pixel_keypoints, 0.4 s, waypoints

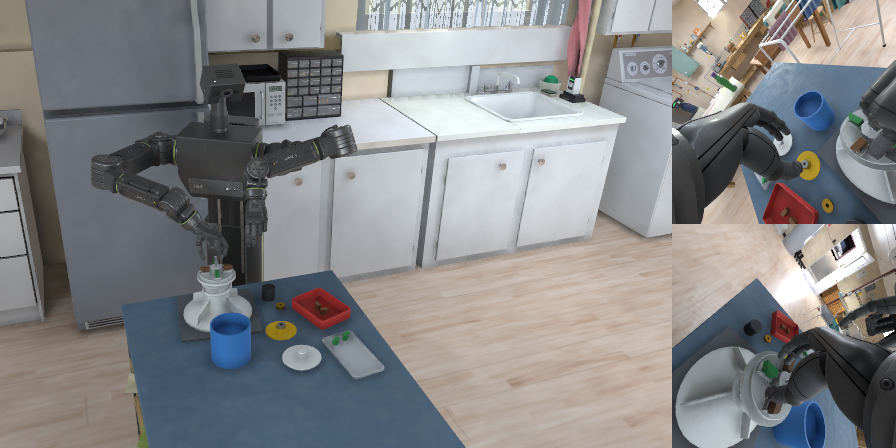R -376 96 2014, 1 96 27, 97 -8 23, 41, tips 13 13 105, 20 66 105, 6 67 105, -8 34 51, -18 33 47. L -248 43 1956, -4 89 45, -8 -45 89, 39, tips 13 -14 104, 20 -66 105, 5 -66 105, -8 -34 55, -18 -33 49. Base. Camera 1202, 4 -89 -45

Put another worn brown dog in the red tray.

R336483496327539501350538500t500498500i500501500m500501500r500501503l500500501 L395493518395538518396554516t499504500i500499499m500499500r500500500l501500501
